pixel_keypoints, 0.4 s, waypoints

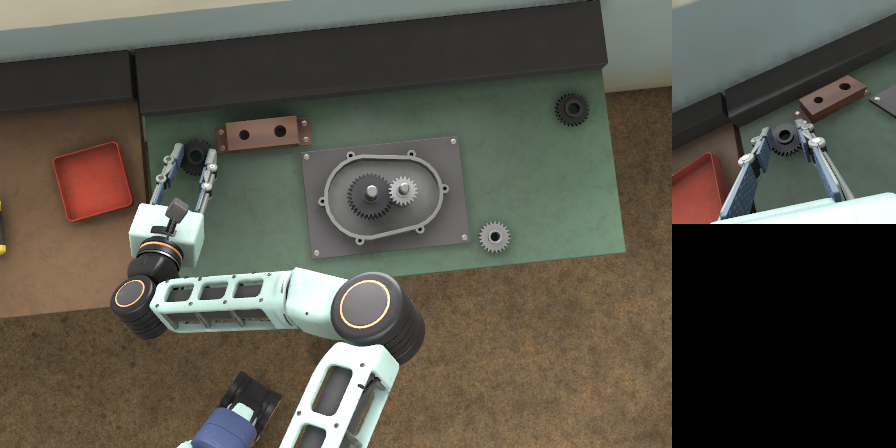R -222 -97 1408, 14 -75 64, 99 17 -2, 40. Camera 1427, -1 -8 -100

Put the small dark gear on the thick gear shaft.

R338491500351403500364407500
